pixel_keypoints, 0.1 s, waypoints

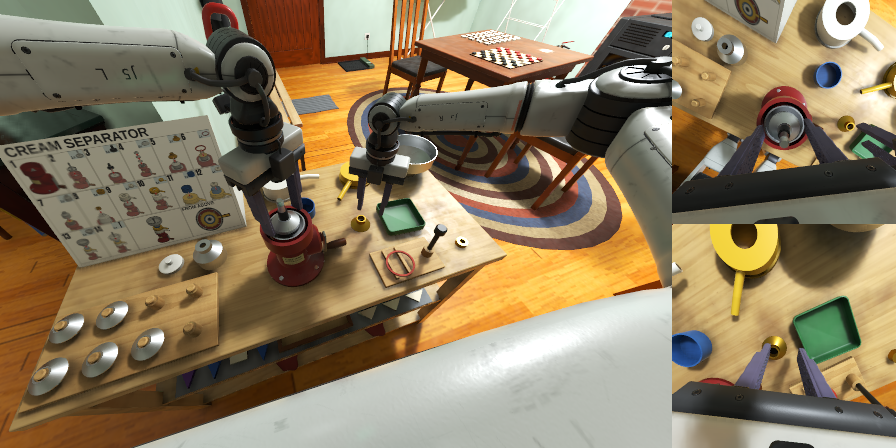R 98 -47 626, 0 62 79, 95 26 -20, 50. L -107 -17 455, 0 62 78, 56 -65 52, 73. Base. Head -15 52. Camera 519, 0 -62 -78

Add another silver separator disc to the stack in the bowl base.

R540423498522469499546478499 L399350274442430335403477314 B500500500 E498500
